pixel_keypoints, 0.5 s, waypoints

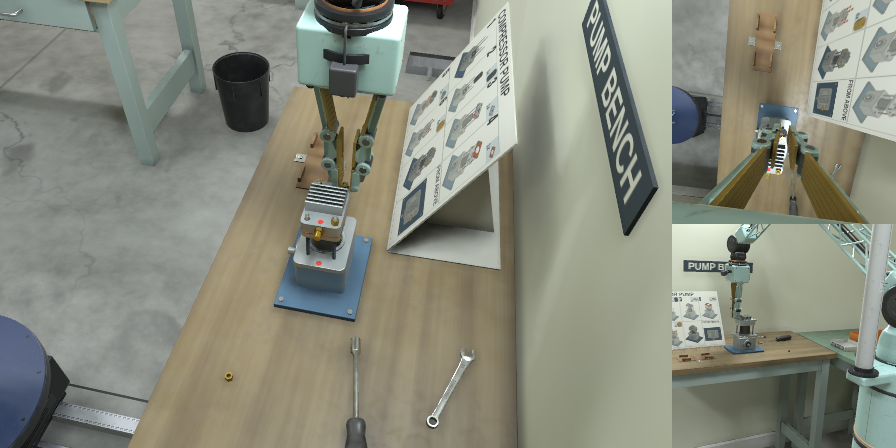R 16 -76 800, -2 68 73, 98 16 -13, 15. Base. Camera 725, 2 -68 -74

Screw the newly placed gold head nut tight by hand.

R509319500494425493517418508 B500500500
